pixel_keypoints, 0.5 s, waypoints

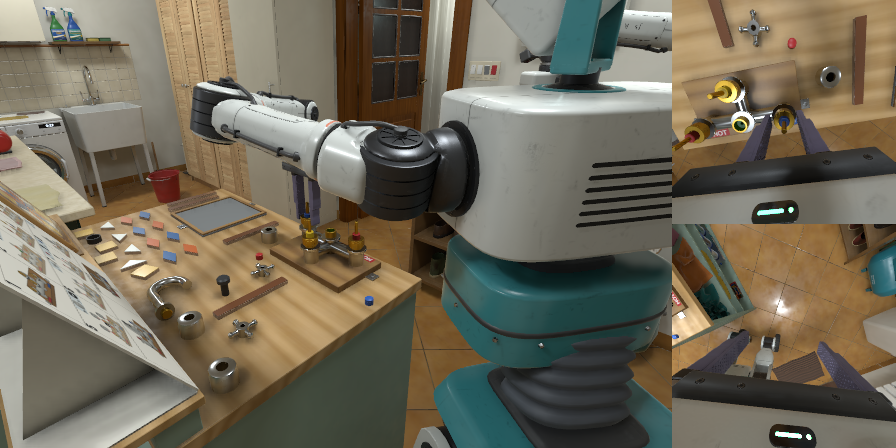R 460 -168 861, 2 91 42, 98 -10 16, 128. L -72 -19 978, 2 91 42, -68 -30 67, 46. Base. Camera 481, -2 -91 -42

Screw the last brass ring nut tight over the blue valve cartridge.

R712306500 L469421500465484493476491507 B500500500
